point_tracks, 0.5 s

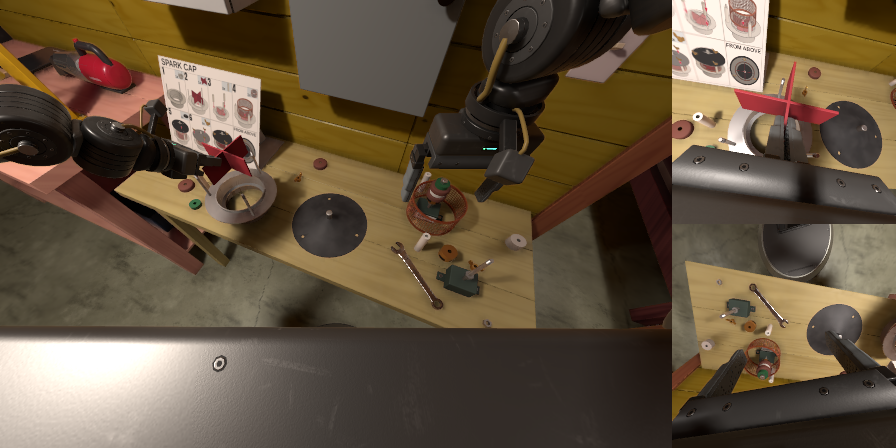R 172 -49 354, 0 52 85, -100 -1 0, 110. L -306 -159 563, 33 -16 93, 89 39 -24, 4. Base. Camera 620, 0 -53 -85
0: (488.2, 123.2, 0.252)
1: (484.9, 192.1, 0.354)
2: (402.6, 191.6, 0.354)
10: (163.7, 154.0, 0.451)
11: (216.8, 161.4, 0.560)
12: (209.7, 158.4, 0.566)
base: (0.000, 0.000, 0.000)

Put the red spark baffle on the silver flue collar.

0: (488.6, 123.4, 0.252)
1: (485.2, 192.2, 0.355)
2: (403.1, 191.7, 0.355)
10: (183.7, 183.3, 0.521)
11: (226.6, 184.2, 0.631)
12: (221.0, 181.8, 0.636)
